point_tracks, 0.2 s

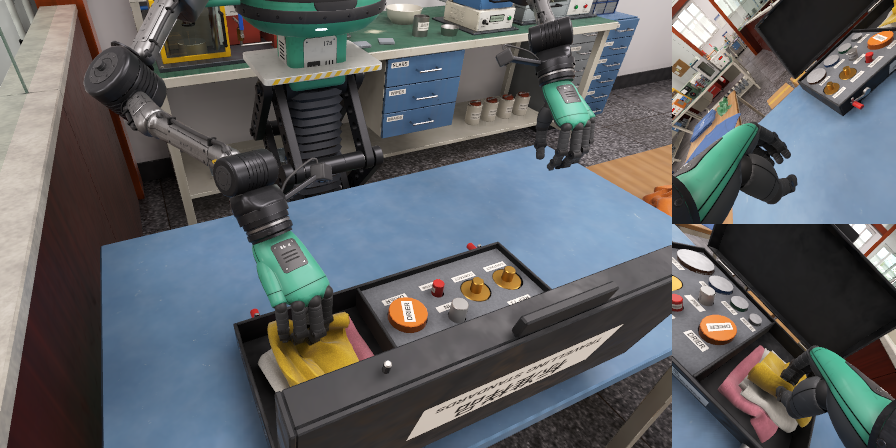R -36 137 593, 2 82 58, 58 46 -67, 0, tips 16 45 121, 19 60 126, 4 58 125, -13 53 122, -28 54 109. L 405 -126 829, -1 80 60, -27 -58 77, 24, tips 15 -27 124, 21 -67 126, 4 -66 125, -13 -67 122, -28 -68 109. Base. Camera 546, 1 -79 -61
0: (303.6, 255.0, 0.524)
1: (304.9, 318.2, 0.600)
2: (312.8, 327.2, 0.587)
3: (0.016, 0.045, 0.121)
4: (0.019, 0.060, 0.126)
5: (0.004, 0.058, 0.125)
6: (-0.013, 0.053, 0.122)
7: (-0.028, 0.054, 0.109)
10: (567.5, 95.9, 0.756)
11: (539.5, 151.7, 0.845)
12: (554.4, 162.5, 0.812)
13: (0.015, -0.027, 0.124)
14: (0.021, -0.067, 0.126)
15: (0.004, -0.066, 0.125)
16: (-0.013, -0.067, 0.122)
17: (-0.028, -0.068, 0.109)
base: (0.000, 0.000, 0.000)

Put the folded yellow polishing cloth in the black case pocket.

0: (303.3, 246.7, 0.515)
1: (304.9, 312.8, 0.590)
2: (312.9, 321.7, 0.577)
3: (0.019, 0.068, 0.109)
4: (0.020, 0.040, 0.118)
5: (0.005, 0.050, 0.121)
6: (-0.013, 0.052, 0.122)
7: (-0.028, 0.055, 0.109)
10: (567.5, 95.8, 0.756)
11: (539.4, 151.7, 0.845)
12: (554.4, 162.5, 0.811)
14: (0.021, -0.066, 0.125)
15: (0.004, -0.067, 0.125)
17: (-0.028, -0.069, 0.109)
